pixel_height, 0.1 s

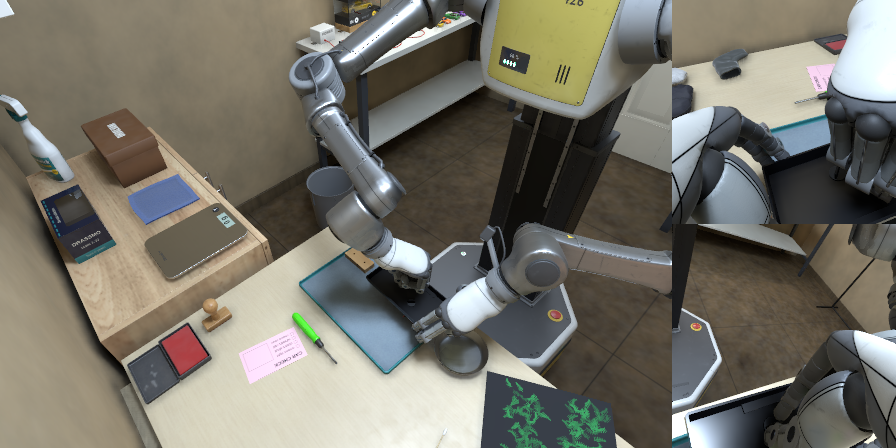R 93 709 533, -1 100 7, 98 2 -19, 0, tips 17 40 135, 17 64 135, 7 47 80, -11 43 71. L 143 718 456, -26 89 38, 77 -4 63, 82, tips 11 -2 134, 26 -100 136, 7 -100 135, -11 -47 60. Base. Camera 777, -6 70 71, 100 8 0

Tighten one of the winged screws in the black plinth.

R406282067499543502500t500506498i501491498m500500497r500501498 L436314059500500500485t501468498i499515500m500515499r500501500 B500500500
